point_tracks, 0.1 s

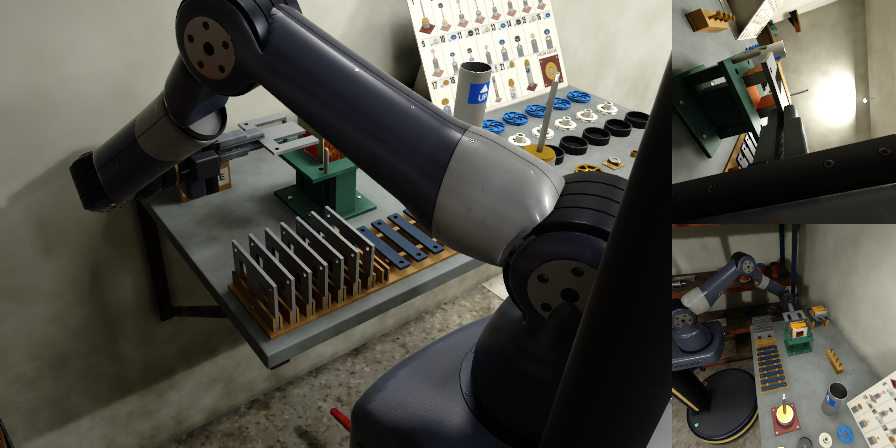R -120 -126 903, 83 -31 47, 2 -82 -57, 5. Base. Camera 566, 1 -82 -58
0: (177.2, 159.3, 0.847)
1: (254.3, 145.4, 0.910)
2: (253.3, 130.6, 0.896)
base: (0.000, 0.000, 0.000)

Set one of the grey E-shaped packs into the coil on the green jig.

0: (179.9, 160.5, 0.850)
1: (256.5, 144.7, 0.911)
2: (255.7, 132.6, 0.900)
